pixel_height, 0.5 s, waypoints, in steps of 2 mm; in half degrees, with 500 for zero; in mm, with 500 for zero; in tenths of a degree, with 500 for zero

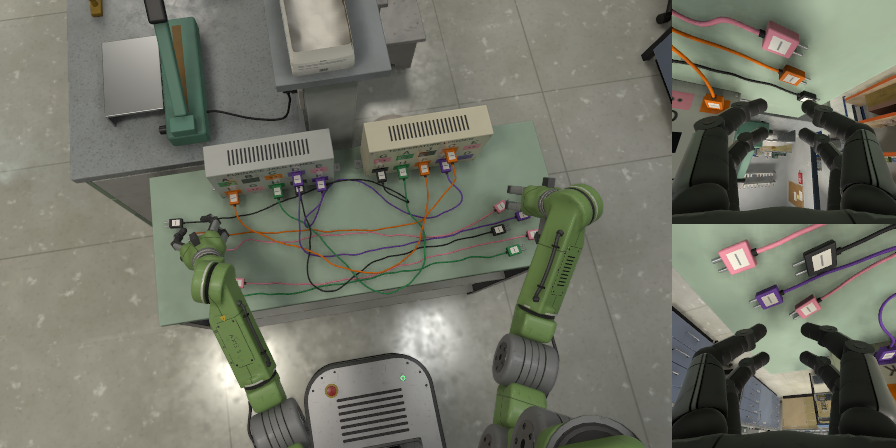R 454 1088 348, 4 93 37, -100 0 10, 36, tips 18 -26 146, 18 26 146, -18 26 146, -18 -26 147. L -319 1084 264, -36 73 57, -84 0 -54, 36, tips 18 26 146, 18 -26 147, -18 -26 146, -18 26 147. Base. Camera 2014, 0 97 25, 100 0 0

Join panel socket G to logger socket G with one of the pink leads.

R512196464516549494501t500500500i500500500m500500500r500500500 L209240465506432506501t500500500i500500500m500500500r500500500 B500500500
